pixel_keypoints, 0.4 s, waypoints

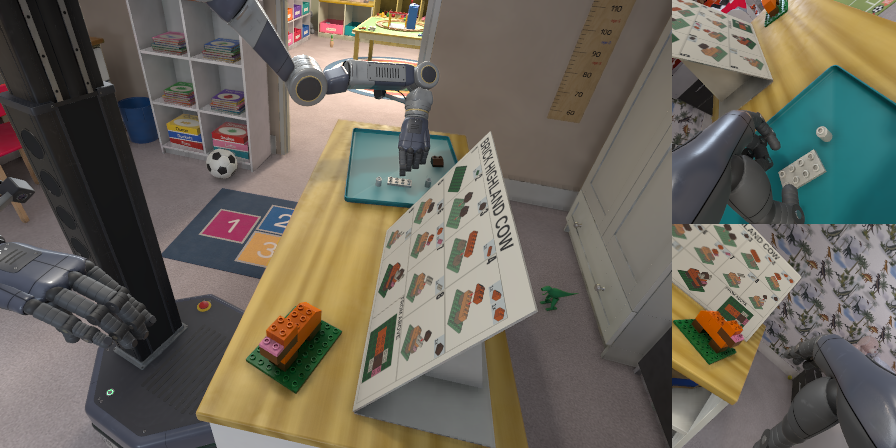R -270 122 450, 37 82 45, 91 -22 -34, 96, tips 15 -12 123, 21 106 124, 4 106 125, -13 107 122, -28 104 102. L 173 -139 1008, -5 79 61, 17 -59 79, 28, tips 16 -17 106, 16 -76 108, 6 -44 75, -10 -40 66, -22 -39 60. Base. Camera 1311, 6 -79 -61

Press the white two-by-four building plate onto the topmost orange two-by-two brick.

R197533500i500500500r500500500 L570376523563433518562444525t500500500i500500500m500500500r500500500l500500500 B500500500
